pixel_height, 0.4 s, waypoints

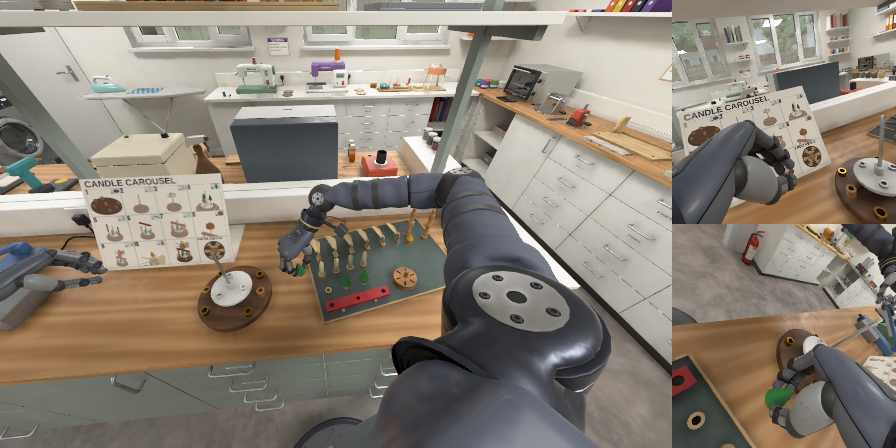R -108 543 392, -1 100 -1, -78 -1 -62, 16, tips 14 28 124, 24 59 126, 6 59 125, -10 43 56, -22 42 51. L -534 427 292, 53 78 34, 0 40 -92, 5, tips 15 -37 125, 21 -57 126, 4 -57 126, -12 -57 122, -28 -60 109. Base. Head -41 43. Camera 638, 0 68 73, 100 0 0

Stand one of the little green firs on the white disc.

R252253116500499505485t501509498i499494498m500497498r500500500l500500500 L095274212500500500501t500501501i500500500m500500500r500500500l500501500 B500500500 E500500
